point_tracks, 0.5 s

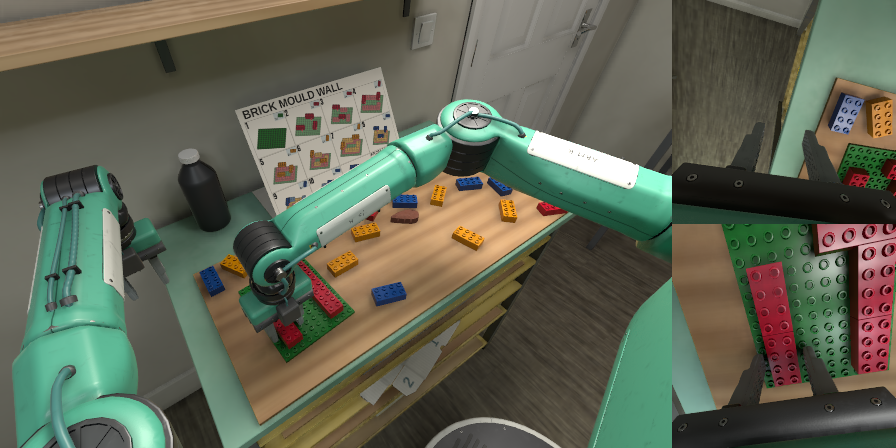R -93 188 617, 3 71 70, 79 -45 42, 44. L -342 110 608, 3 72 70, 79 -45 43, 44. Camera 600, -4 -72 -70
0: (274.3, 287.7, 0.533)
1: (269.6, 335.3, 0.604)
2: (299.2, 315.1, 0.631)
10: (114.3, 238.1, 0.524)
11: (164.6, 274.3, 0.621)
12: (128.2, 292.9, 0.594)

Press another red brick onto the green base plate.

0: (297.5, 259.3, 0.514)
1: (290.9, 312.9, 0.584)
2: (318.6, 291.0, 0.614)
10: (114.5, 238.1, 0.524)
11: (164.7, 274.3, 0.622)
12: (128.3, 292.9, 0.594)
